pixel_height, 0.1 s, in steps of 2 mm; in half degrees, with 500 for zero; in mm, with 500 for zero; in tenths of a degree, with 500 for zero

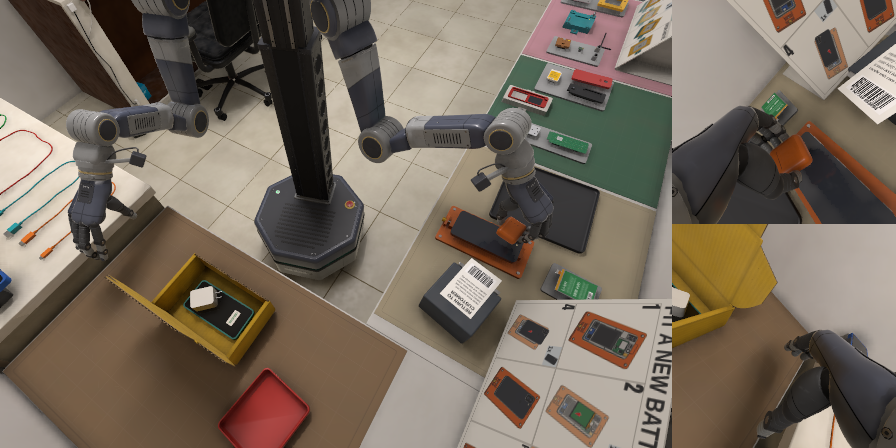R -532 673 377, -4 99 -14, -23 -14 -96, 96, tips 15 -12 123, 21 106 124, 4 106 125, -13 107 122, -28 104 102. L 365 698 383, 1 100 0, -67 1 75, 40, tips 16 -19 124, 21 -74 125, 4 -74 125, -12 -73 122, -27 -70 109. Base. Camera 1639, -4 86 50, 100 5 0

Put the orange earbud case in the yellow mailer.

R116233483500500500500 L491231476501513501485t501474493i499516497m500509498r500503499l500500500
